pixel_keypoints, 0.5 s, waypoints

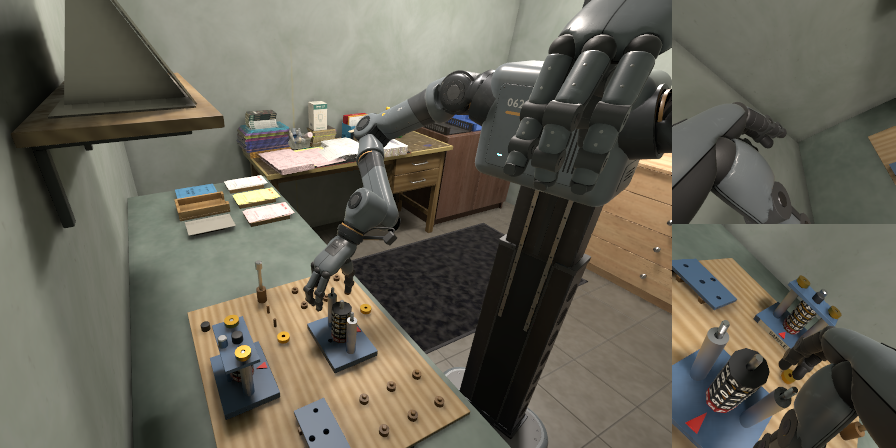R -8 167 855, -2 89 46, -79 26 -56, 78, tips 16 -1 124, 28 94 125, 6 94 124, -13 40 66. L 190 -63 303, -1 88 48, 76 -31 58, 96, tips 17 13 122, 29 -106 123, 6 -107 125, -18 -107 121. Base. Camera 674, 1 -88 -48

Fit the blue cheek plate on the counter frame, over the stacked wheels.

R497508462513567465479589463t500500500i500500500m500500500r500500500 B500500500
